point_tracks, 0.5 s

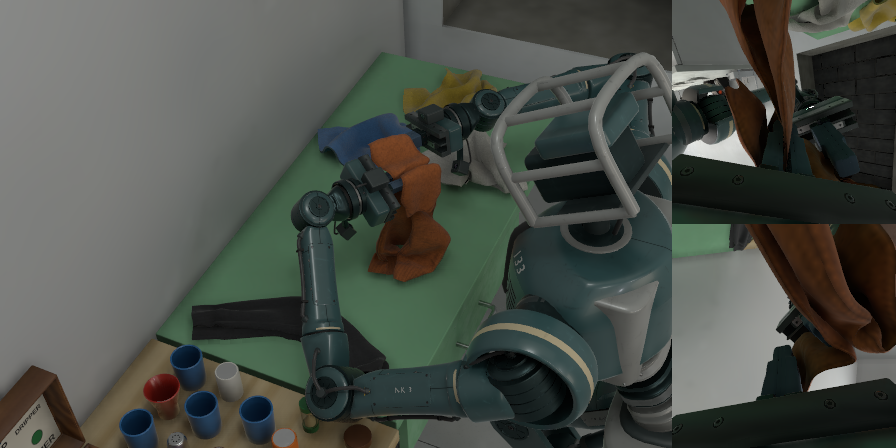R 90 -128 1816, -86 37 -36, 49 39 -78, 0. L 138 -88 1806, 84 -33 42, -49 -81 34, 4. Base. Camera 2174, -8 -72 -68
0: (443.6, 126.0, 1.858)
1: (383.7, 147.5, 1.824)
2: (389.8, 151.3, 1.808)
10: (356.7, 194.5, 1.756)
11: (411.3, 166.4, 1.810)
12: (418.5, 177.5, 1.802)
base: (0.000, 0.000, 0.000)

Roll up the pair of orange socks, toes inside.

10: (355.3, 197.3, 1.766)
11: (410.1, 169.5, 1.819)
12: (415.5, 179.4, 1.815)
